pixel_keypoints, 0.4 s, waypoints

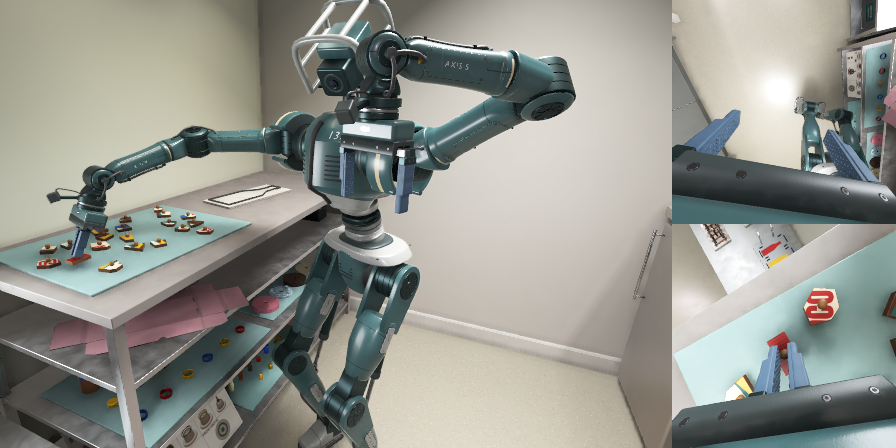R -700 76 1035, -29 96 0, -76 -23 61, 11. L 59 -44 616, -3 95 32, -65 -26 71, 110. Base. Camera 1335, 3 -95 -32

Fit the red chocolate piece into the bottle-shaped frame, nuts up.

R266453526256517527252514521 L540343500 B500500500
